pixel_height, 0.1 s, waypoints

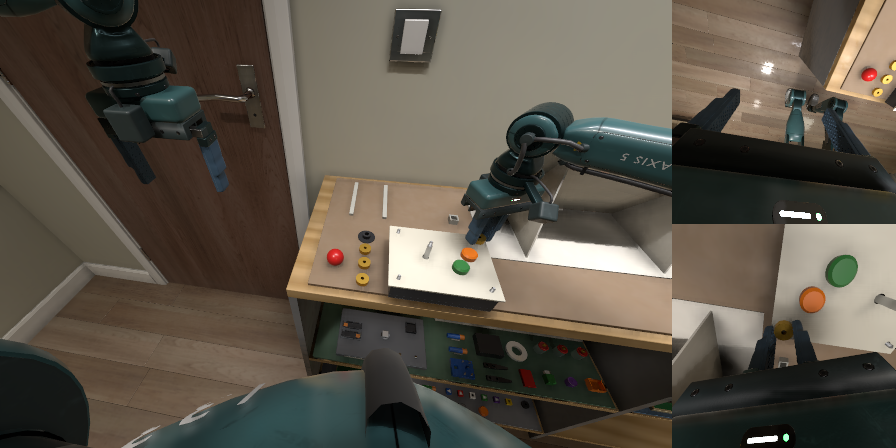R 276 363 345, 0 100 0, -97 0 -24, 24. L -226 218 324, 0 100 0, 99 0 -16, 110. Base. Camera 435, 0 69 72, 100 0 0

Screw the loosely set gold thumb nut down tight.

R479234071499499500508 L182177217 B500500500
